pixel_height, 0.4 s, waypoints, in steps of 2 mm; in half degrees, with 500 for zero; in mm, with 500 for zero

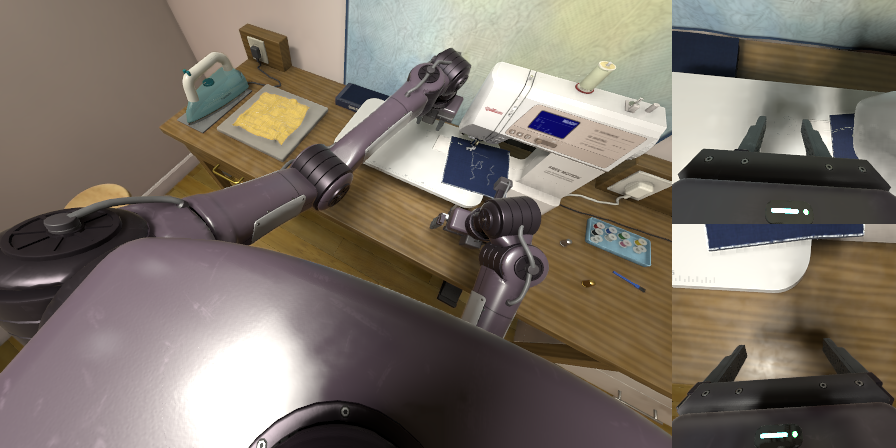R 311 530 233, 12 95 29, 93 0 -38, 110. L 280 473 569, 22 90 37, 87 0 -50, 50. Camera 1335, 0 90 44, 100 0 0

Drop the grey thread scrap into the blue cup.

R456232402500500500500 L429123426500500500500
